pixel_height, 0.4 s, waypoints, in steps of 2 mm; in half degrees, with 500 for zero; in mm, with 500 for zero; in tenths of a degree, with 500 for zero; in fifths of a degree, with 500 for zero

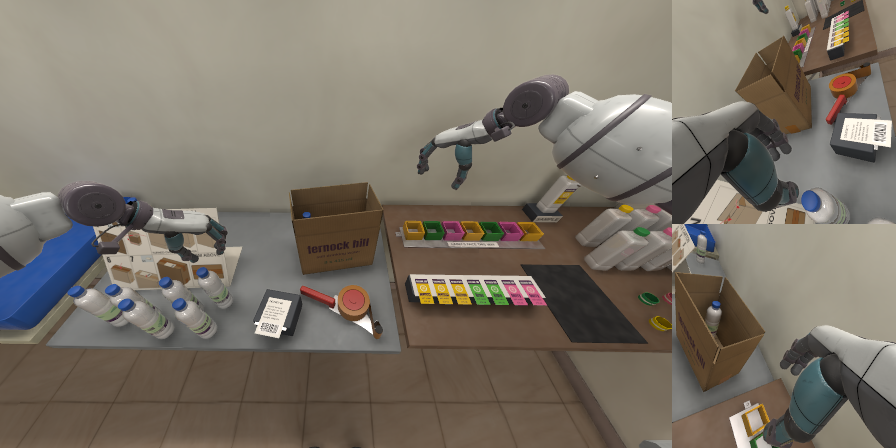R 302 368 558, 1 100 1, -63 0 77, 85, tips 21 5 153, 34 110 155, 9 111 155. L -364 503 381, -1 100 1, -82 0 -58, 44, tips 21 -26 153, 34 -90 155, 9 -90 154. Base. Head 0 46. Camera 1531, 0 72 70, 100 0 0

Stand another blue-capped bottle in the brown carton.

R439174582500500500501t499500500i500500500m500500500 L191260509498502499501t500500500i500500500m500500500 B500500500 E501500
